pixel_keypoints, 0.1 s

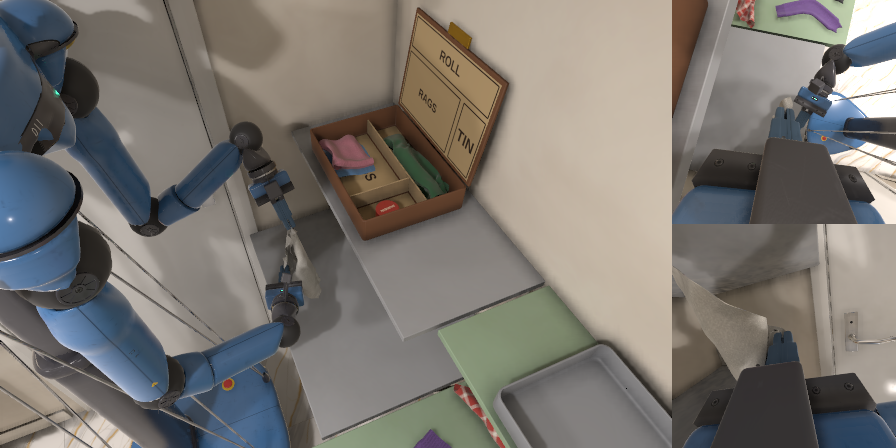R -141 132 1278, -9 -55 83, -99 11 -3, 2. L -114 -2 1117, 40 86 30, -88 46 -14, 2. Base. Camera 1196, -5 -65 -75

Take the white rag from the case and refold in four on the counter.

R451619479453577485449578485 L428426509447493508453489507 B500500500
